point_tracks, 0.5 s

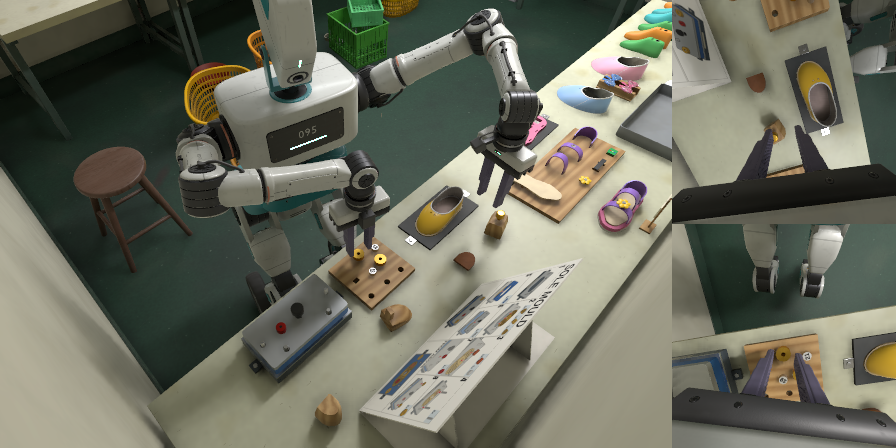R 56 55 1109, 3 63 77, 90 -36 26, 37. L 373 -69 1099, 4 63 78, -56 -63 54, 40. Base. Camera 954, -4 -63 -77
0: (358.4, 213.7, 1.016)
1: (347.5, 250.0, 1.102)
2: (368.3, 241.3, 1.117)
10: (501.3, 157.7, 1.006)
11: (480.2, 187.3, 1.115)
12: (498.7, 202.0, 1.082)
base: (0.000, 0.000, 0.000)

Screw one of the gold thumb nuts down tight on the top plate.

0: (357.9, 215.9, 1.022)
1: (347.1, 251.8, 1.107)
2: (367.8, 243.1, 1.122)
